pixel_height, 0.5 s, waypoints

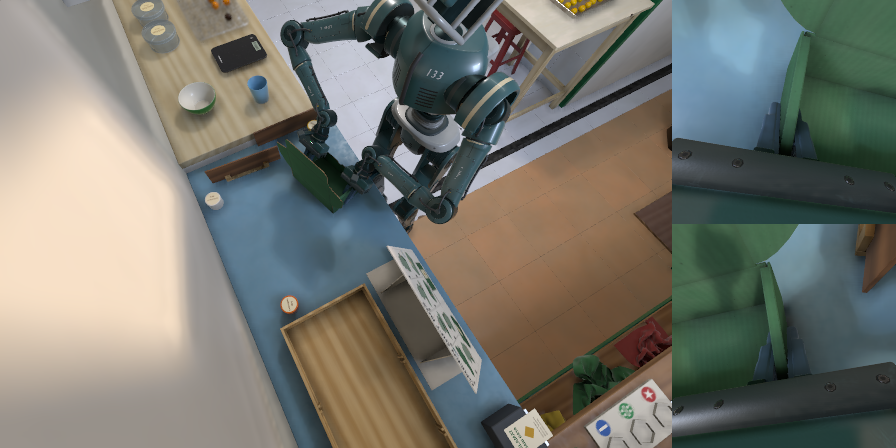R -131 1100 703, -46 78 -44, -70 -1 71, 9. L 30 1101 547, -45 78 -44, -71 -1 71, 10. Base. Camera 1129, 0 93 37, 100 0 0

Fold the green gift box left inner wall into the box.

R304163030500503501491 L343199027498504502490 B500500500
